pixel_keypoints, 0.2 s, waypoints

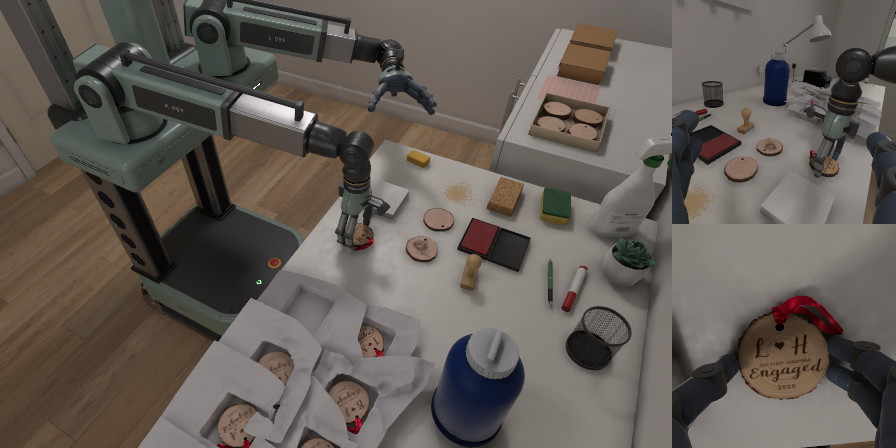R 52 19 1125, 4 70 71, -55 61 -57, 68, tips 0 -44 145, 12 41 147, -12 41 146. L 162 -289 1135, 5 77 -64, -100 3 -5, 126, tips 0 75 145, 12 -74 147, -12 -74 147. Camera 846, -3 -69 -73

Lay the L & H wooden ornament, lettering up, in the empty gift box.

R520456500527498496513525505t500511499i500489499m500489499 L558282500
